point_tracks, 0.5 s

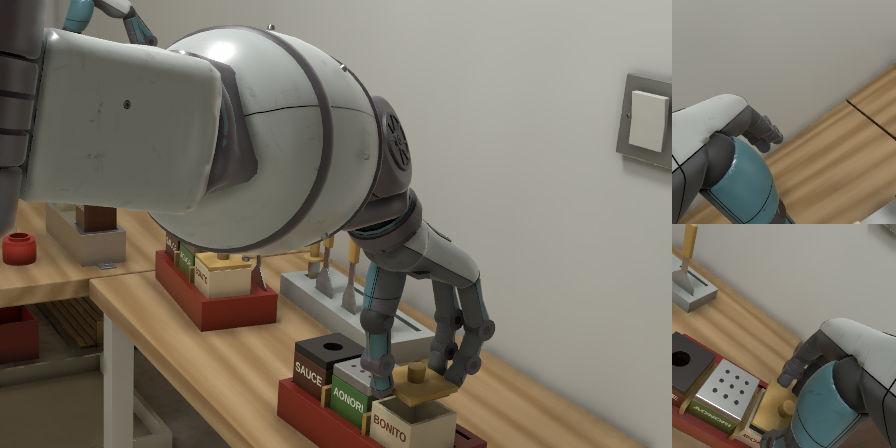R 75 137 954, -7 95 29, 80 -12 59, 54, tips 23 21 154, 30 95 155, 5 94 157. L -370 -244 1605, -6 96 29, -90 7 -43, 119, tips 21 14 152, 30 -130 154, 6 -130 154. Base. Camera 516, 7 -96 -29
0: (426.3, 247.6, 0.919)
1: (384.5, 375.9, 0.933)
2: (443.1, 359.8, 0.976)
3: (0.023, 0.021, 0.154)
4: (0.030, 0.095, 0.155)
5: (0.005, 0.094, 0.157)
10: (102.5, -7.2, 1.570)
11: (58.2, 69.9, 1.574)
12: (145.3, 69.7, 1.635)
13: (0.021, 0.014, 0.152)
14: (0.030, -0.130, 0.154)
15: (0.006, -0.130, 0.154)
base: (0.000, 0.000, 0.000)

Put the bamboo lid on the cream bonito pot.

0: (425.7, 258.2, 0.922)
1: (389.9, 384.2, 0.940)
2: (436.8, 371.2, 0.974)
3: (0.024, 0.029, 0.154)
4: (0.030, 0.091, 0.155)
5: (0.005, 0.089, 0.156)
10: (102.7, -6.4, 1.571)
11: (58.3, 70.5, 1.575)
12: (145.4, 70.4, 1.636)
